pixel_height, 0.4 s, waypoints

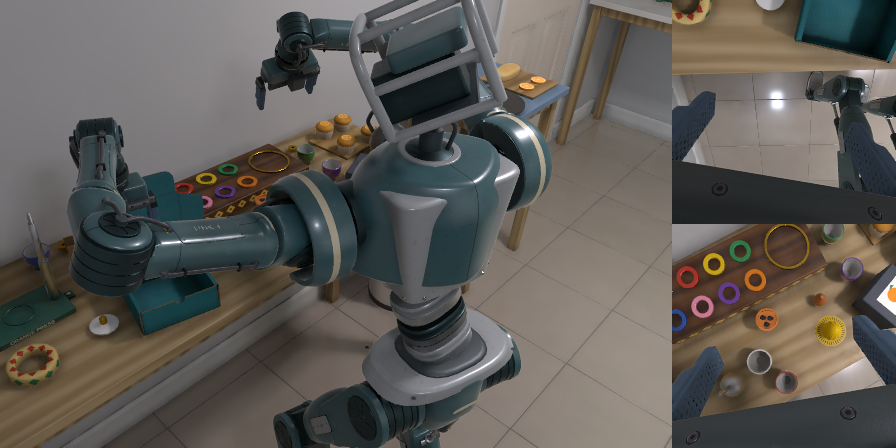R -92 605 1299, -14 86 48, 87 -13 48, 110. L -355 698 873, 0 100 0, 85 0 53, 110. Base. Camera 980, 2 59 80, 100 -4 0

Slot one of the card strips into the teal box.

R284094375 L120241282 B516558482
